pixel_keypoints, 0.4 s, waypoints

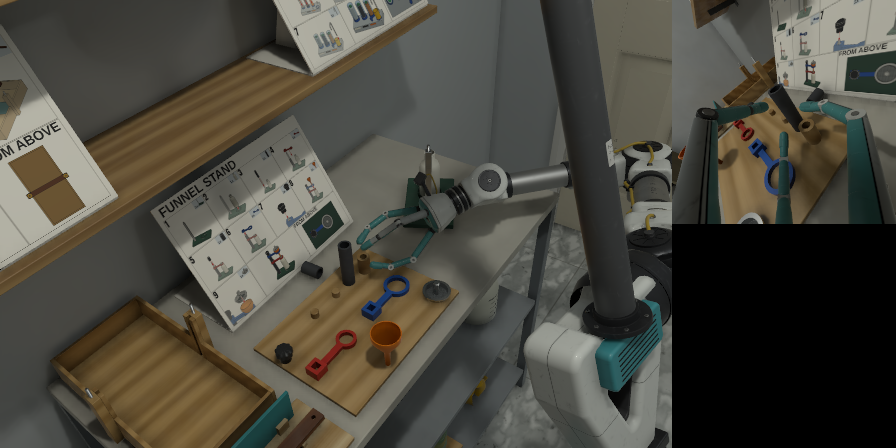R 67 56 1240, -87 49 -2, 14 28 95, 54, tips 0 -34 199, 29 17 199, -28 16 199. Base. Camera 925, -10 -77 -64

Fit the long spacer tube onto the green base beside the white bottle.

R561512499511546497515560502t500499500i500500500m500500500 B500500500
